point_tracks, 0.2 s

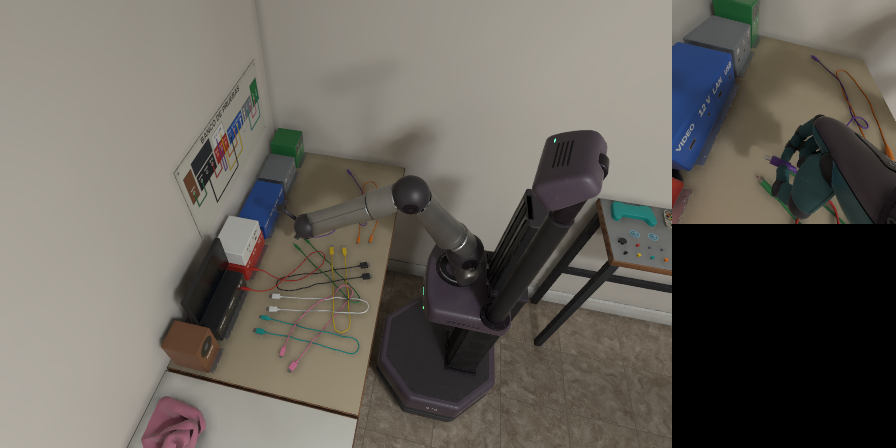R -129 35 1460, -38 52 77, 45 -62 64, 0, tips 18 35 106, 19 55 108, 7 45 63, -11 43 56, -22 42 51. Base. Camera 1220, 0 -63 -78
0: (310.3, 215.0, 1.368)
1: (297.9, 234.4, 1.454)
2: (300.7, 230.9, 1.467)
3: (0.018, 0.035, 0.106)
4: (0.019, 0.055, 0.108)
5: (0.007, 0.045, 0.063)
6: (-0.011, 0.043, 0.056)
7: (-0.022, 0.042, 0.051)
base: (0.000, 0.000, 0.000)

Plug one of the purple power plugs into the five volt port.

0: (296.9, 228.0, 1.340)
1: (284.8, 249.1, 1.419)
2: (287.2, 245.3, 1.433)
3: (0.019, 0.043, 0.103)
4: (0.020, 0.047, 0.104)
7: (-0.021, 0.041, 0.052)
